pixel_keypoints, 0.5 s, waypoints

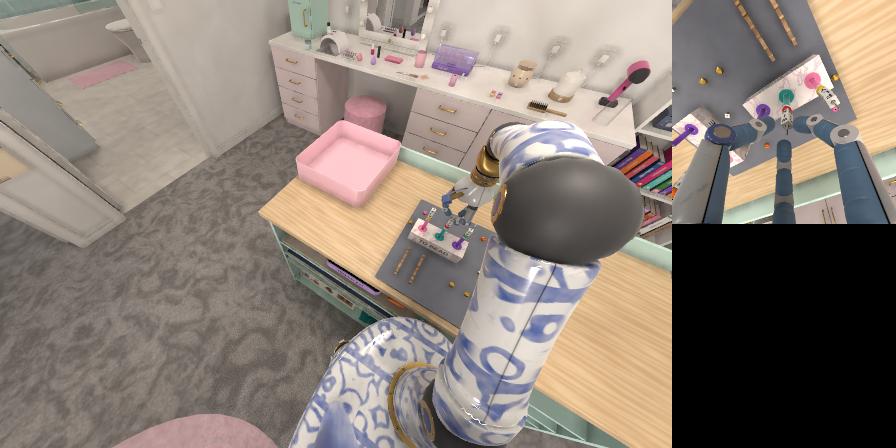R 355 -25 659, 2 56 83, 12 -82 56, 24, tips 0 -20 147, 17 10 146, -18 10 147. Base. Camera 715, 0 -56 -83

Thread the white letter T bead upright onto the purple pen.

R665472398640523413636503416t500500500i500500500m500500500 B500500500
